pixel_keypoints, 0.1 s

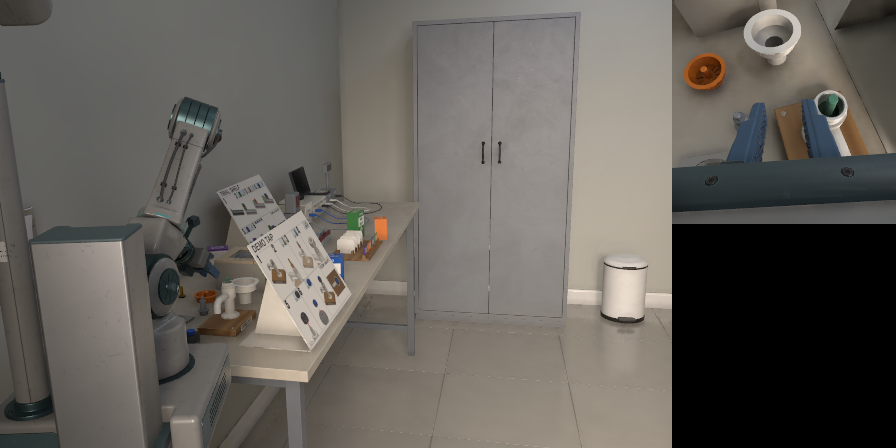R -346 133 1755, 37 46 81, 89 7 -45, 30. Base. Camera 654, -4 -97 -22

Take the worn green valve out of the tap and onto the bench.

R357537478372565480388567481 B500500500
